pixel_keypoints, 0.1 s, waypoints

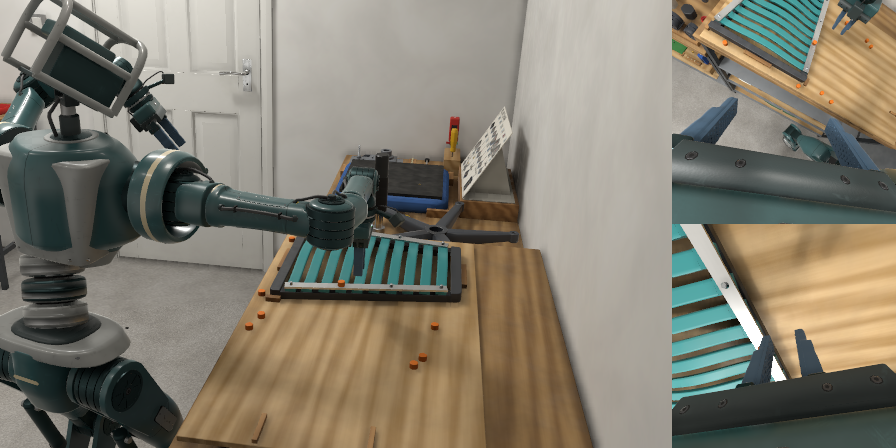R 53 99 1633, -3 93 38, -15 37 -92, 28. L -372 -182 1665, 58 74 33, 13 32 -94, 110. Base. Camera 1641, 3 -92 -38

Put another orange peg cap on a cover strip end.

R551506448549574450547588449 L308322500 B500500500
